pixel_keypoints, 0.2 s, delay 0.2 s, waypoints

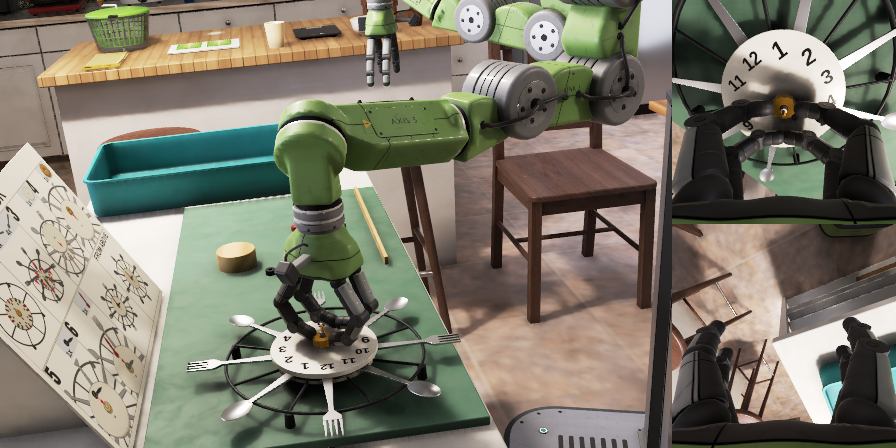R 114 -354 1886, 8 93 37, -23 38 -90, 126, tips 18 -74 147, 18 74 147, -18 74 147, -18 -74 147. L -7 140 994, 8 93 37, -86 -12 50, 19, tips 18 17 130, 18 -18 130, -18 -6 129, -18 6 129. Base. Camera 1362, -8 -93 -37

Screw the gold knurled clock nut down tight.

R544198500552266500541285500i500500500m500500500r500500500 L493539488499665490503679487t500491496i500514494m500511494r500489494 B500500500
